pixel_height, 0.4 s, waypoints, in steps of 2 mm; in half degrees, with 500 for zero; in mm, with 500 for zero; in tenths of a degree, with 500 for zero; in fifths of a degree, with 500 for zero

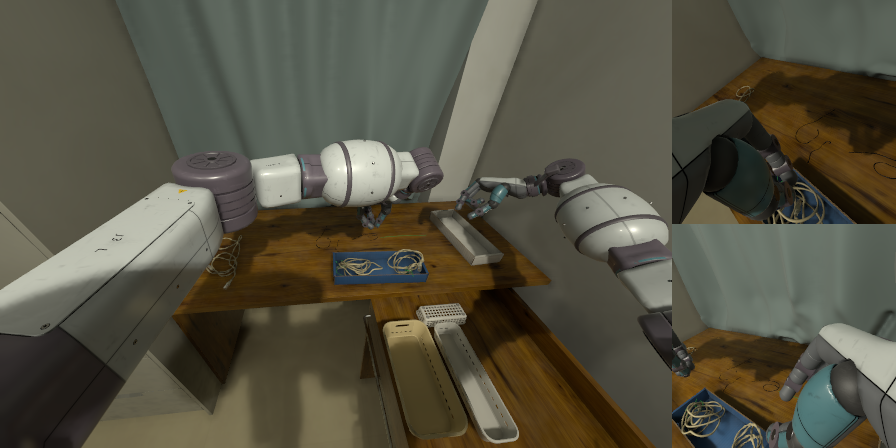R 436 396 637, -66 72 -22, -40 -8 91, 16, tips 21 33 153, 23 84 155, 9 54 93. L 129 430 614, 10 99 14, 92 -4 -38, 0, tips 21 -50 153, 31 -67 155, 6 -67 154. Base. Head 0 35. Camera 751, 0 58 81, 100 0 0

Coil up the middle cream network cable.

R466209178500500500501t500499499i500500500m500500500 L331220165493489506535t500520500i500481500m500482500 B500500500
